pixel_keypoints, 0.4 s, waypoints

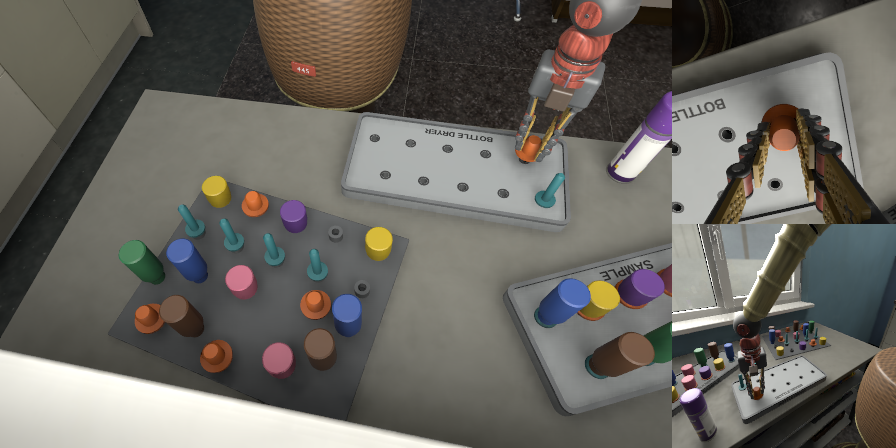R 368 -151 812, 5 51 86, 90 35 -26, 27. Base. Camera 711, -4 -51 -86

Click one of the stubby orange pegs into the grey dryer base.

R717311507682378505704388507 B500501500
